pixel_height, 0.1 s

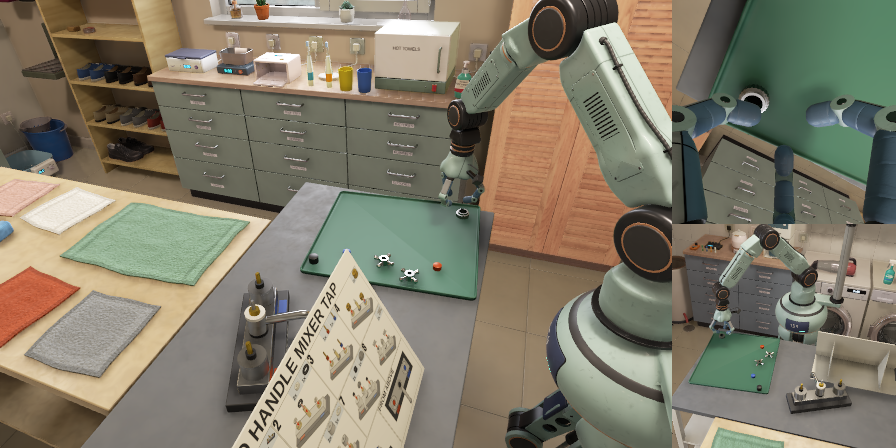R 293 672 1015, -2 100 0, -97 -2 24, 42, tips 0 -30 133, 25 14 133, -25 15 132. Base. Camera 738, -3 59 81, 100 5 0

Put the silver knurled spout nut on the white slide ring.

R462201055500494499501t500501499i501501500m499500500
